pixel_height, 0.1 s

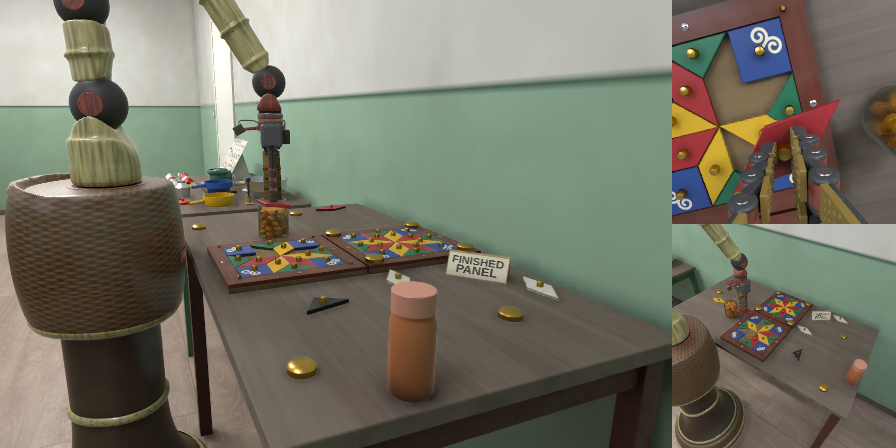R -164 209 1235, 0 100 1, -18 -1 98, 12. Base. Camera 371, 0 23 97, 100 0 0

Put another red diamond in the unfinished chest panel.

R265210123499509500488 B500500500
